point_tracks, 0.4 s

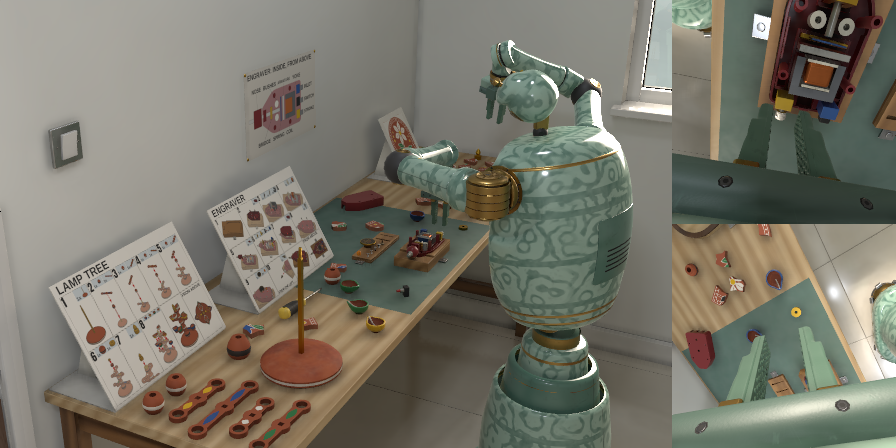R 488 -329 2684, -3 80 60, 71 44 -55, 29. L 313 -10 2634, 0 93 38, -88 -18 44, 22. Base. Camera 1079, 1 -93 -38
0: (499.4, 81.2, 2.612)
1: (487.4, 113.1, 2.698)
2: (500.1, 119.1, 2.671)
10: (440.4, 182.1, 2.589)
11: (432.3, 218.5, 2.643)
12: (445.3, 220.9, 2.625)
base: (0.000, 0.000, 0.000)

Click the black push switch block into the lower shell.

10: (434.1, 181.7, 2.518)
11: (424.6, 218.1, 2.579)
12: (440.4, 222.4, 2.548)
